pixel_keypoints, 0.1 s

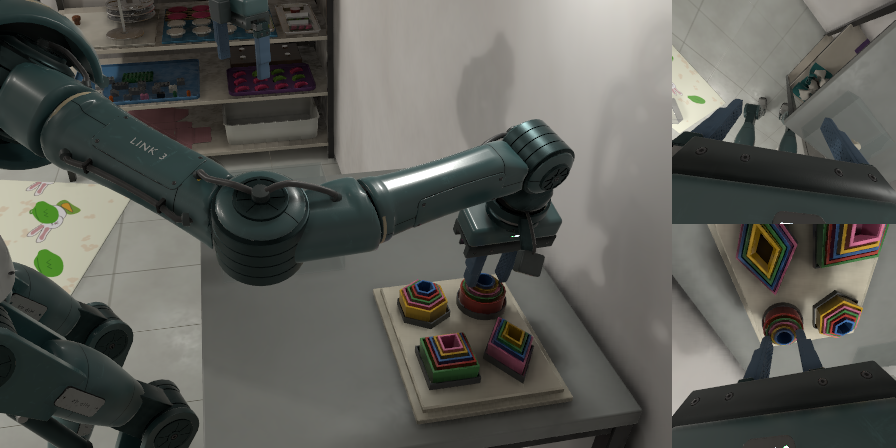R 195 64 844, -7 65 76, -97 13 -19, 33. L -160 -280 1125, 0 81 58, 65 44 -62, 110. Base. Camera 612, 0 -81 -58

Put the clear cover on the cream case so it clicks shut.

R675475495672562497628572495 B500500500
